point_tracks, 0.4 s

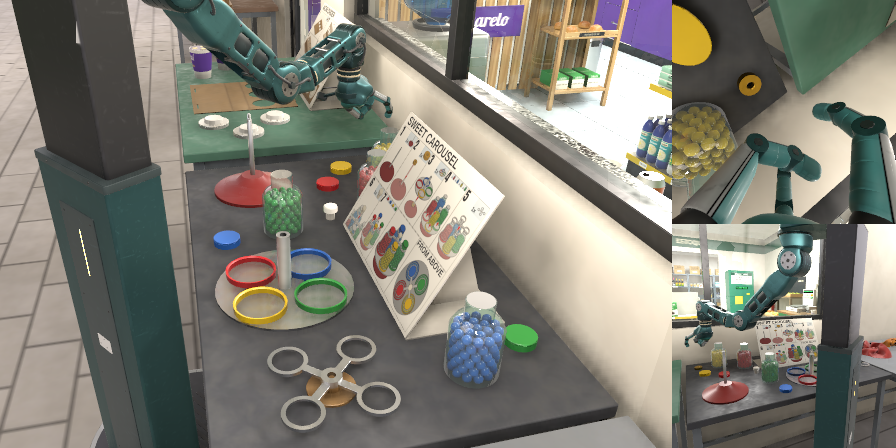R 95 -291 1685, 43 46 78, 54 -82 18, 65, tips 0 29 107, 40 23 152, -40 23 152. Base. Camera 706, 1 -87 -49
0: (351.7, 88.2, 1.592)
1: (361.5, 128.3, 1.677)
2: (378.1, 103.6, 1.693)
3: (0.000, 0.029, 0.107)
4: (0.040, 0.023, 0.152)
5: (-0.040, 0.023, 0.152)
base: (0.000, 0.000, 0.000)

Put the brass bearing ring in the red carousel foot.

0: (351.5, 102.7, 1.611)
1: (361.1, 141.6, 1.696)
2: (377.5, 117.1, 1.712)
3: (0.000, 0.029, 0.106)
